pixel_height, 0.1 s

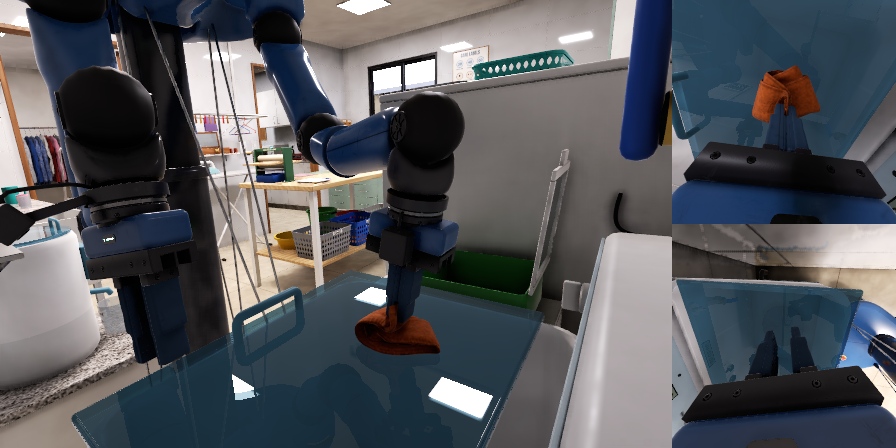R -177 177 299, 13 98 -17, -89 19 43, 22. L 70 211 415, -13 99 10, 77 17 -61, 4. Base. Camera 339, -1 22 97, 100 6 0

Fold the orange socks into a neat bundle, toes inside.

R160345162 L399307128500500500533 B500500500
